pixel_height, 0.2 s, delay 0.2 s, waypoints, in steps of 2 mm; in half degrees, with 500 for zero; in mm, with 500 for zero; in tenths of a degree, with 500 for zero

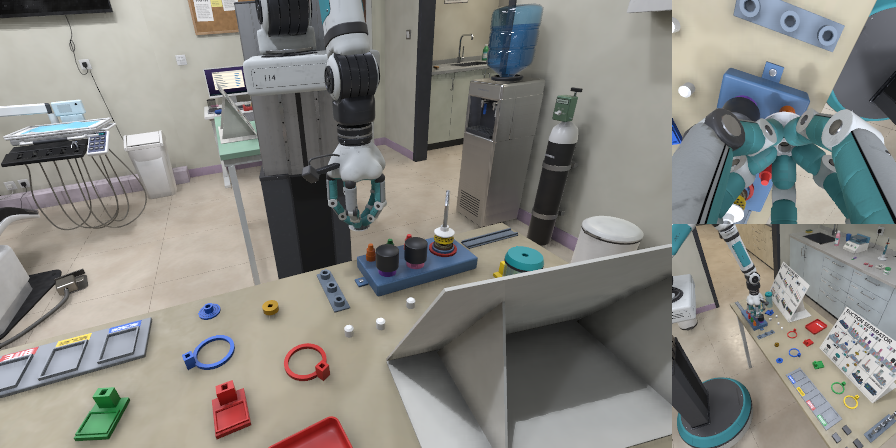R 22 315 593, 1 100 1, 28 -1 96, 12, tips 0 -14 146, 13 -4 145, 8 11 145, -8 11 145, -13 -4 145. Base. Camera 1319, -3 48 88, 100 7 0

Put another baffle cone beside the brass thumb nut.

R309248477499526501488t500510495i489504494m493489492r508489492l511503494 B500500500
